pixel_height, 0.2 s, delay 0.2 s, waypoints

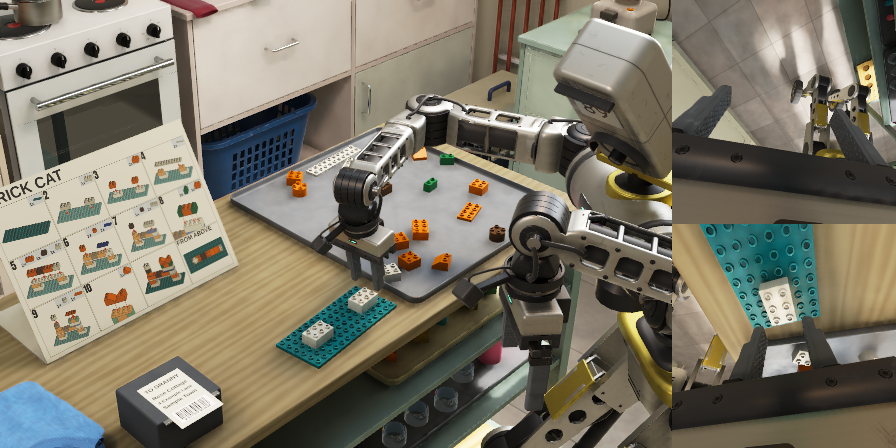R 57 1022 1483, 12 98 15, -77 -1 64, 40. L 230 798 962, 0 100 0, -9 0 100, 110. Base. Camera 1081, 0 52 85, 100 0 0

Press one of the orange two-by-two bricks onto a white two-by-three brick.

R393250069490516509504 L520367283 B499500500
